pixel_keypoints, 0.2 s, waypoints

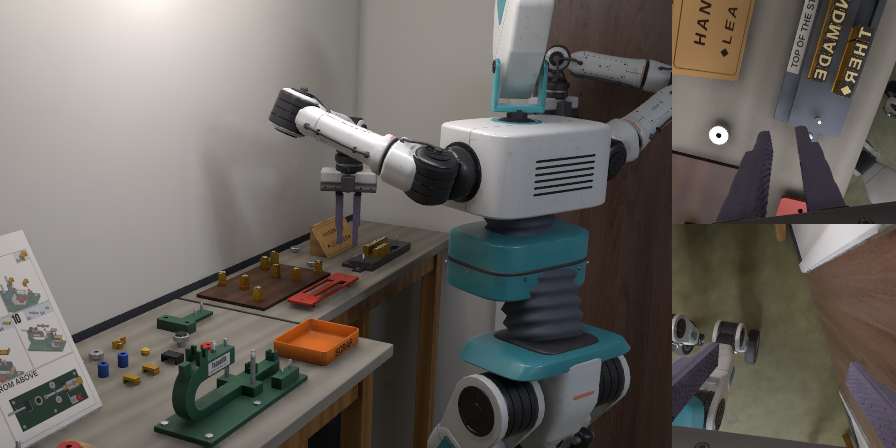R 519 -144 2252, -3 97 24, 82 -12 56, 128. L 27 35 2180, -3 97 25, 100 4 -6, 24. Base. Camera 632, 2 -97 -24

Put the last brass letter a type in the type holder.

R714338500688414500730407500 L493452483501527484482527481 B500500500
